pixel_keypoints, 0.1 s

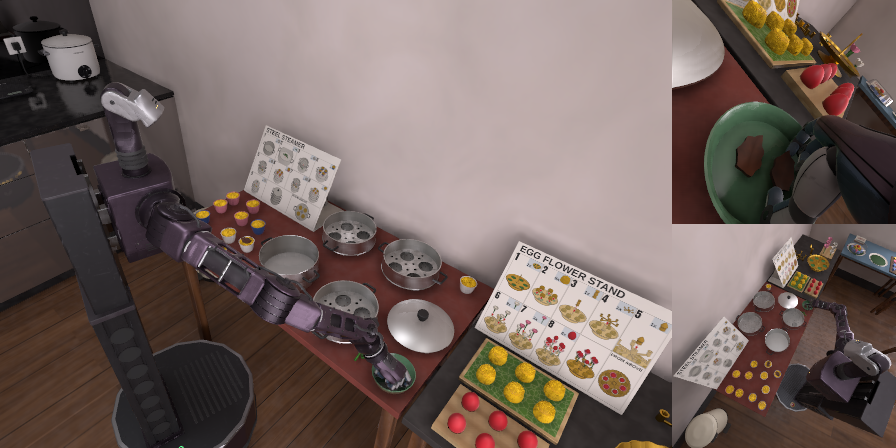R 150 433 1148, -4 79 61, 90 29 -32, 24, tips 13 14 91, 14 64 92, 5 37 57, -8 34 51, -18 34 47. Base. Camera 1044, 4 -79 -61

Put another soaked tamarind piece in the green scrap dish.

R559695500547731498560739501t500501500i500497499m500500501r500500500l500500500
